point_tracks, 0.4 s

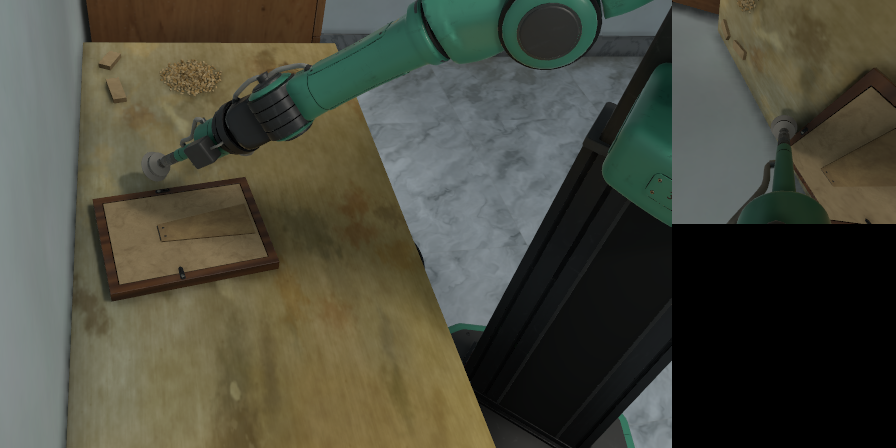R -265 -84 980, -74 21 64, 54 76 37, 40. Camera 732, 14 -68 -72
0: (203.9, 142.4, 0.902)
1: (140.7, 149.3, 0.968)
2: (166.7, 181.7, 0.991)

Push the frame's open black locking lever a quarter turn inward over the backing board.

0: (205.0, 152.6, 0.907)
1: (141.9, 158.5, 0.973)
2: (167.7, 190.6, 0.995)
